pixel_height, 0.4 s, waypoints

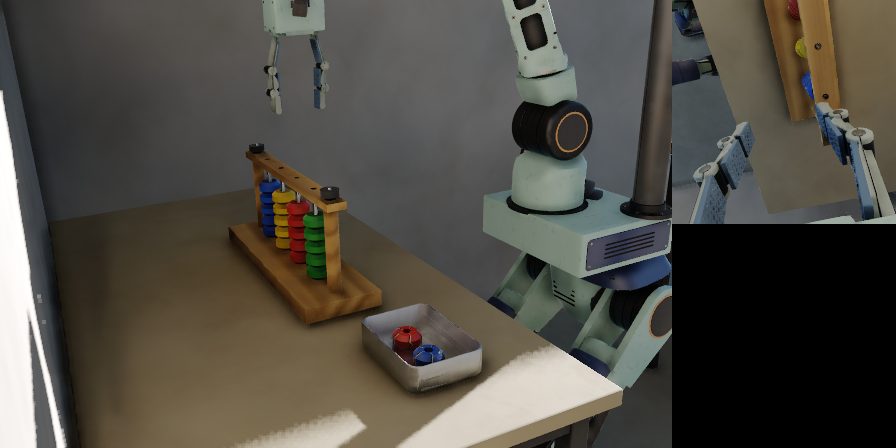R -79 197 1231, -2 100 1, -89 -1 -45, 73. Base. Camera 484, -2 34 94, 100 5 0

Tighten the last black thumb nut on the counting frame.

R330092300501405499561 B500500500
